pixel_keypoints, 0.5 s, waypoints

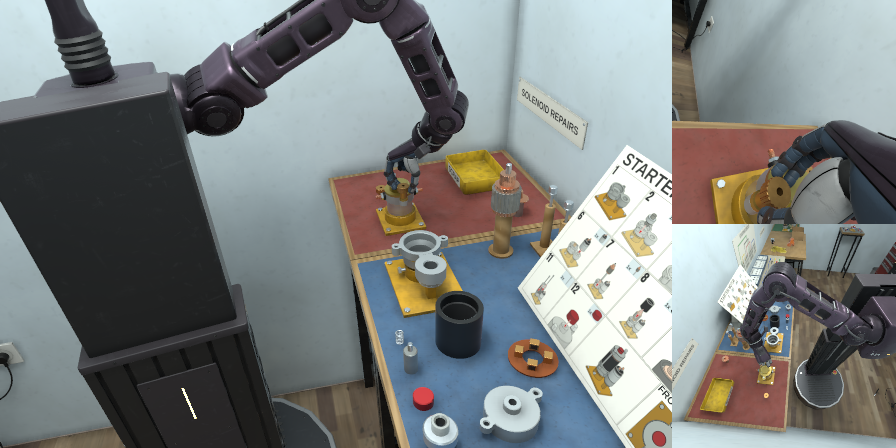R 141 -79 1042, 11 82 56, -75 -30 59, 25, tips 13 21 104, 20 58 105, 5 58 105, -8 34 56, -18 33 50. Base. Camera 645, -11 -82 -56

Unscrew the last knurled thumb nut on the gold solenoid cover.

R564363498569451490563433505t500500500i500500500m499499500r500500500l500500500 B500500500
